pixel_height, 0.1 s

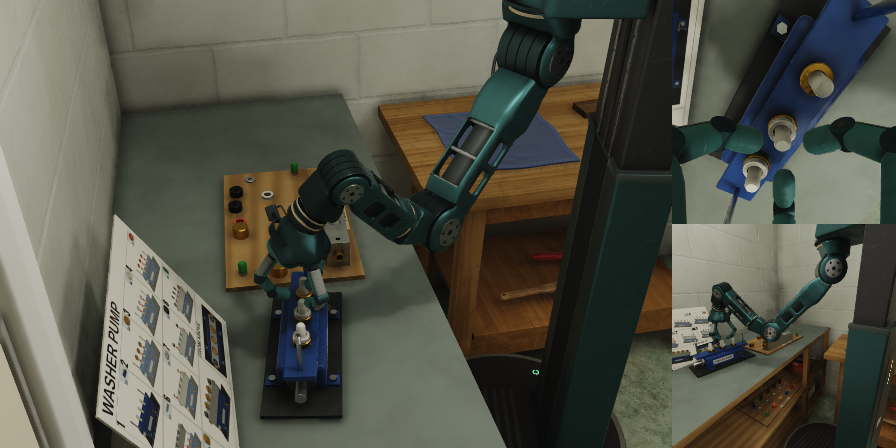R -69 811 945, 0 100 0, 100 0 2, 35, tips 0 -27 136, 22 13 136, -22 13 136. Base. Camera 934, -1 57 82, 100 2 0

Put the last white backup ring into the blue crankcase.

R299274159500503501512t500495501i506503501m494504501 B500500500
